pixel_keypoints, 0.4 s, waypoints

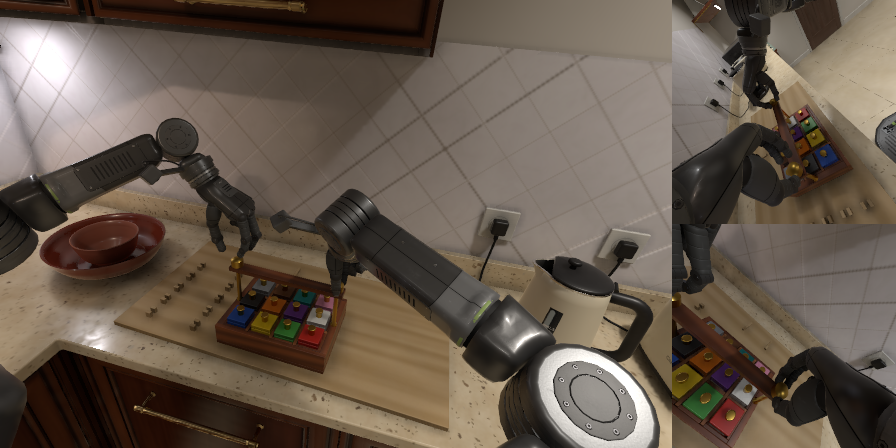R 3 116 657, -8 87 49, 17 -47 87, 17, tips 15 33 124, 24 64 125, 6 65 125, -10 40 65, -21 39 58. L -206 45 687, -8 87 48, -97 -18 15, 26, tips 20 -26 124, 25 -68 126, 5 -67 125, -10 -41 58, -21 -41 52. Base. Camera 588, 8 -87 -49

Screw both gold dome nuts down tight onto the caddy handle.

R506507500498593512502584488t503529487i497483494m499484493r500500496l500501496 L343431449339515455363523453t496502500i499498500m500498500r500501506l500501505 B500500500
